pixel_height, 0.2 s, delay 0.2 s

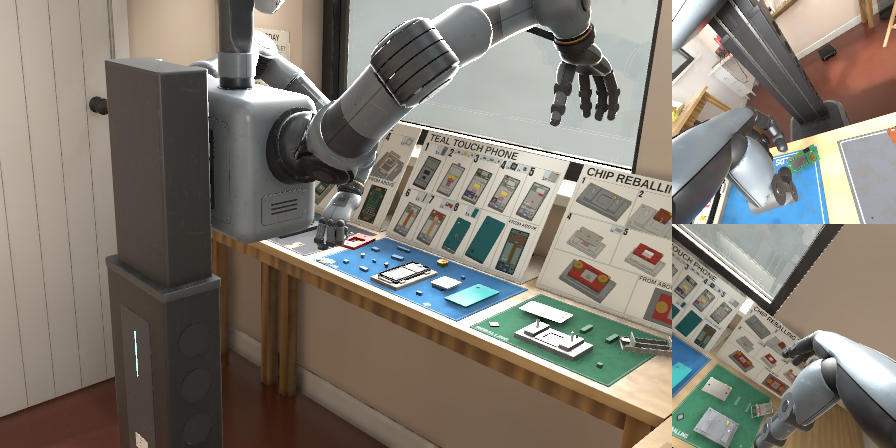R 422 230 1315, 0 100 1, 75 -1 66, 96, tips 17 -13 122, 29 106 123, 6 107 125, -18 107 121. L 8 635 1708, 0 100 1, 42 -1 91, 9, tips 17 -28 107, 26 -64 109, 6 -44 75, -13 -40 67. Base. Camera 667, 1 32 95, 100 -3 0

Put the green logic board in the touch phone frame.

R574114437t500500500 L326257007500495500501t499499501i500500500m500500499r500501500 B500500500
